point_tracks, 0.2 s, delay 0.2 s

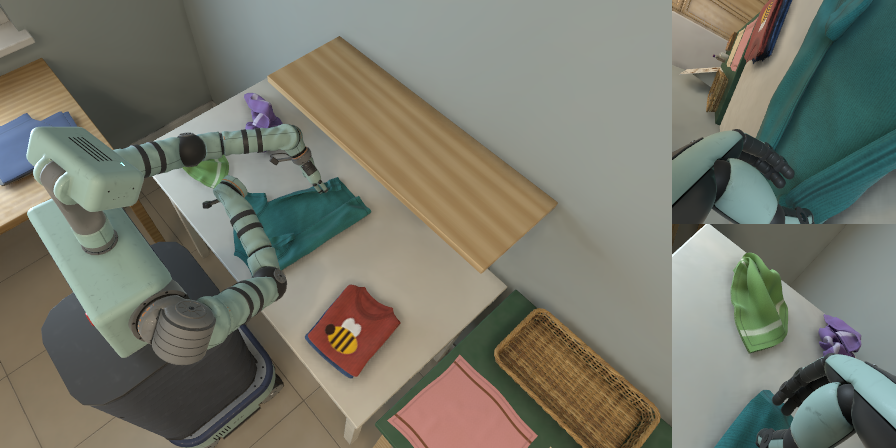R -313 -78 1475, 0 51 86, -11 -85 51, 24, tips 13 21 104, 17 58 105, 3 57 105. L -60 -124 1515, 21 33 92, -59 -71 39, 30, tips 12 -18 105, 18 -60 105, 4 -61 105. Base. Camera 1276, 0 -51 -86
0: (228.9, 175.4, 1.372)
1: (236.1, 204.0, 1.464)
2: (236.1, 192.5, 1.486)
3: (0.013, 0.021, 0.104)
4: (0.017, 0.058, 0.105)
5: (0.003, 0.057, 0.105)
10: (306.9, 168.7, 1.404)
11: (312.3, 179.7, 1.524)
12: (321.1, 190.2, 1.505)
13: (0.012, -0.018, 0.105)
14: (0.018, -0.060, 0.105)
15: (0.004, -0.061, 0.105)
base: (0.000, 0.000, 0.000)

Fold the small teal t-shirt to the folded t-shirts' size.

0: (232.2, 175.5, 1.409)
1: (238.5, 203.5, 1.500)
2: (239.3, 192.2, 1.523)
3: (0.013, 0.020, 0.104)
10: (305.8, 173.7, 1.419)
11: (311.9, 183.5, 1.540)
12: (319.2, 195.1, 1.520)
13: (0.013, -0.018, 0.105)
14: (0.017, -0.061, 0.106)
15: (0.004, -0.061, 0.106)
